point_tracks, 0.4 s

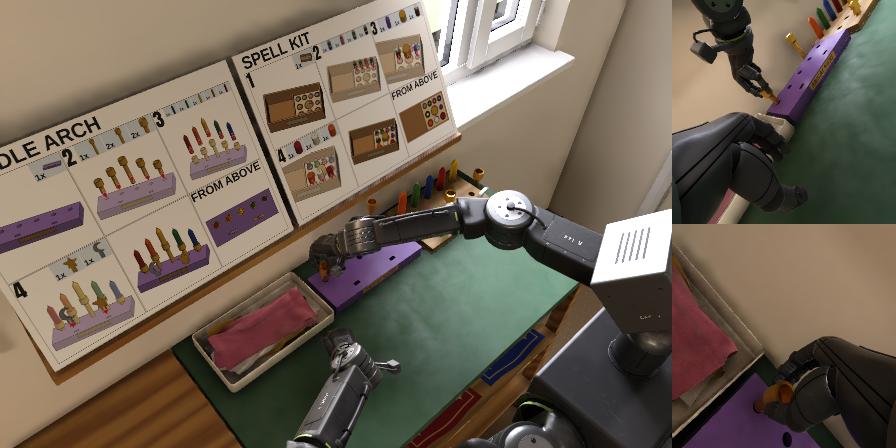R -29 104 1303, -1 66 75, -77 -48 41, 19, tips 13 22 104, 20 52 105, 5 56 105, -9 36 47, -18 35 43. L 19 274 1157, -4 57 82, 23 81 -55, 38, tips 13 -14 105, 18 -64 105, 3 -64 105, -10 -65 102, -23 -67 92. Base. Camera 1091, 0 -70 -72
0: (322.4, 234.2, 1.213)
1: (329.0, 271.3, 1.295)
2: (316.4, 262.8, 1.311)
3: (0.013, 0.022, 0.104)
4: (0.020, 0.052, 0.105)
5: (0.005, 0.056, 0.105)
6: (-0.009, 0.036, 0.047)
7: (-0.018, 0.035, 0.043)
10: (347.2, 330.6, 1.058)
11: (347.1, 366.9, 1.141)
12: (340.7, 341.2, 1.173)
13: (0.013, -0.014, 0.105)
14: (0.018, -0.064, 0.105)
15: (0.003, -0.064, 0.105)
16: (-0.010, -0.065, 0.102)
17: (-0.023, -0.067, 0.092)
base: (0.000, 0.000, 0.000)

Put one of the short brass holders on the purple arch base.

0: (322.5, 236.9, 1.219)
1: (326.6, 271.9, 1.304)
2: (319.0, 266.8, 1.313)
3: (0.015, 0.046, 0.096)
4: (0.018, 0.042, 0.102)
5: (0.005, 0.041, 0.098)
6: (-0.009, 0.035, 0.047)
10: (347.2, 330.6, 1.058)
11: (347.1, 367.0, 1.141)
12: (340.6, 341.2, 1.173)
15: (0.003, -0.065, 0.105)
16: (-0.010, -0.064, 0.102)
